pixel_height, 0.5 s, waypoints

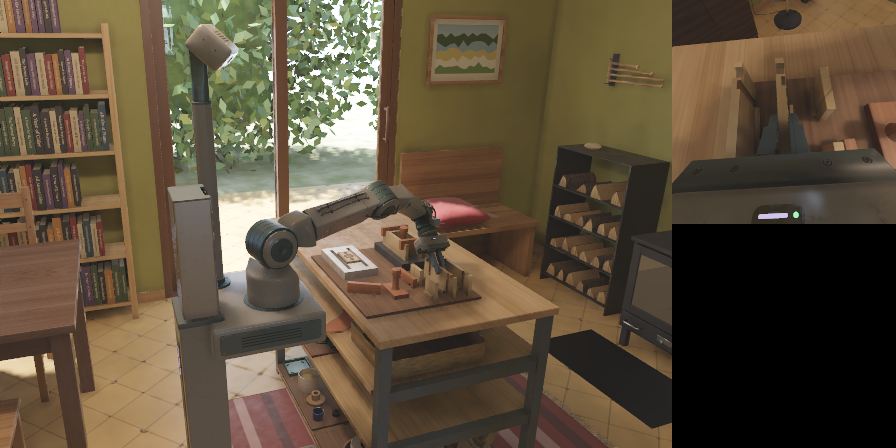R 366 787 1833, 26 72 -64, -93 0 -37, 11. Base. Camera 863, 0 32 95, 100 -1 0

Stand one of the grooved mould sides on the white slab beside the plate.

R440262101499500500489 B500500500
